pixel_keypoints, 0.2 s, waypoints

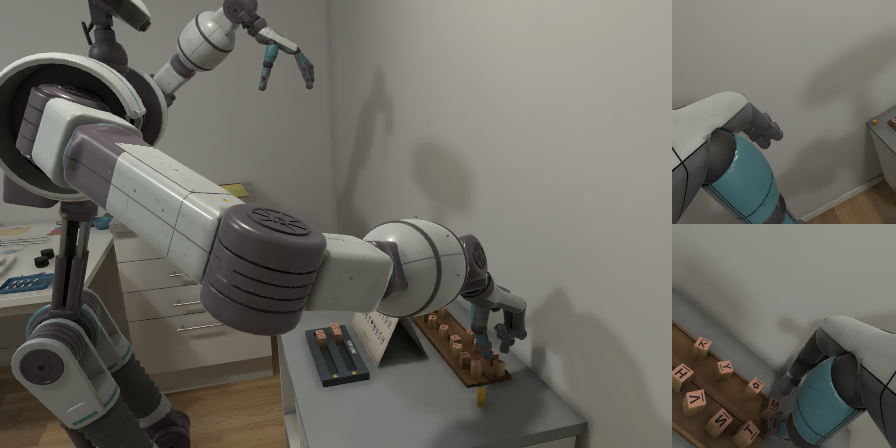R 325 250 998, 6 95 31, 92 -18 35, 10, tips 21 37 153, 24 80 155, 9 54 93. L -151 -425 1501, 3 96 29, -97 10 -20, 119, tips 21 14 152, 30 -130 154, 6 -130 154. Base. Camera 619, -3 -95 -30

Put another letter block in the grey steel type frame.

R661603501652687499666680501t500500500i500499500m500500499 L447228500 B500500500
